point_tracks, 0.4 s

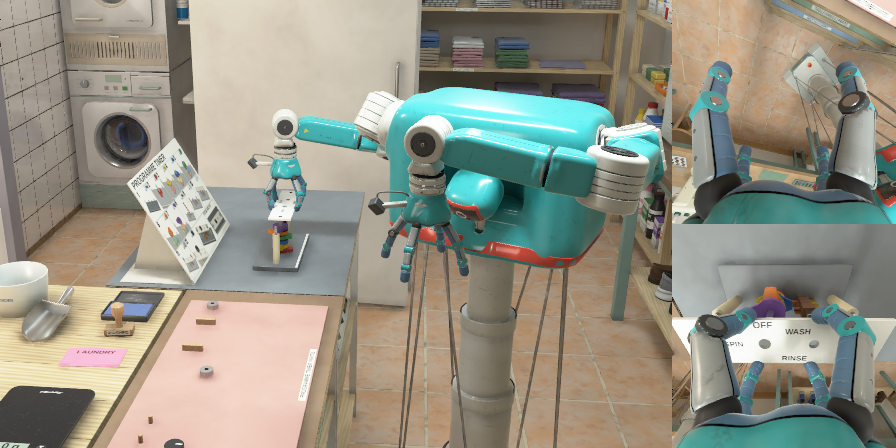R -133 -57 2263, -1 93 35, 77 -22 60, 78, tips 0 -46 123, 46 0 123, 0 45 123, -45 0 123. L 150 63 1449, 0 93 36, -86 -18 47, 126, tips 0 73 123, 73 0 123, 0 -73 123, -73 0 123. Base. Camera 902, 0 -93 -35
0: (284.6, 158.2, 2.221)
1: (270.0, 205.4, 2.234)
2: (299.8, 197.9, 2.293)
3: (0.000, -0.046, 0.123)
4: (0.046, 0.000, 0.123)
5: (0.000, 0.045, 0.123)
6: (-0.045, 0.000, 0.123)
10: (425.9, 193.0, 1.406)
11: (384.9, 251.2, 1.484)
12: (463.0, 268.7, 1.415)
13: (0.000, 0.073, 0.123)
14: (0.073, 0.000, 0.123)
15: (0.000, -0.073, 0.123)
16: (-0.073, 0.000, 0.123)
base: (0.000, 0.000, 0.000)

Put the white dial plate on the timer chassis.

0: (279.9, 165.8, 2.231)
1: (267.8, 212.1, 2.249)
2: (293.1, 205.6, 2.299)
3: (0.000, -0.022, 0.117)
4: (0.008, 0.000, 0.112)
5: (0.000, 0.008, 0.111)
6: (-0.008, 0.000, 0.111)
10: (425.6, 193.0, 1.407)
11: (384.6, 251.2, 1.484)
12: (462.8, 268.6, 1.415)
